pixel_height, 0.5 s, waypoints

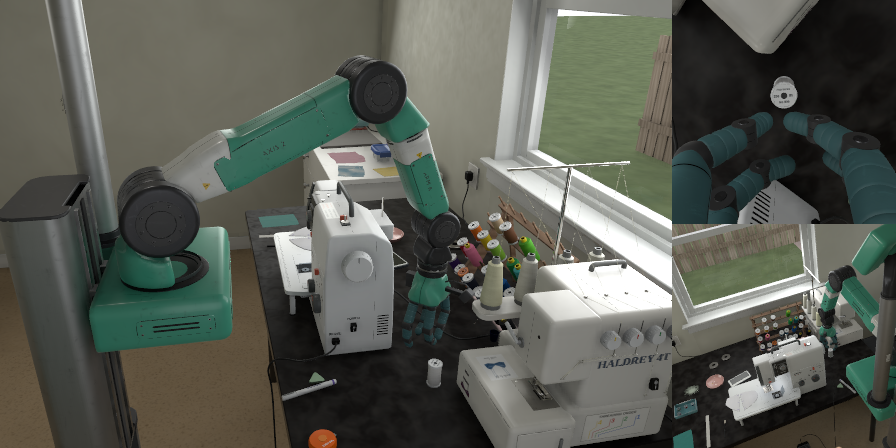R 191 680 996, 0 100 0, -56 0 -83, 8, tips 18 -16 147, 18 8 146, -18 42 147, -18 1 139. Camera 795, 0 40 92, 100 0 0

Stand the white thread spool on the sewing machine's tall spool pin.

R435355072500500500520t500494499i500514501m500480500r500477507
